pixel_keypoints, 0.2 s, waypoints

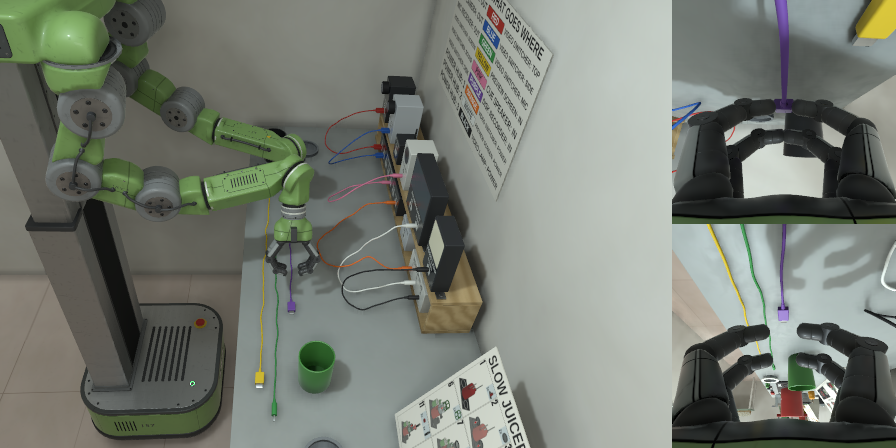R -108 123 1299, -4 95 31, 99 0 13, 26, tips 18 -21 131, 18 21 130, -18 21 130, -18 -21 130. L -159 -189 1695, -12 6 99, -99 0 -12, 14, tips 19 14 130, 18 -16 130, -18 -6 130, -18 6 130. Base. Camera 1070, 9 -73 -68

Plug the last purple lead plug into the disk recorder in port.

R457504500447572500465572500i500500500m500500500r500500500 L452402501447414501454413500t500492496i500513494m500511493r500489493 B500500500
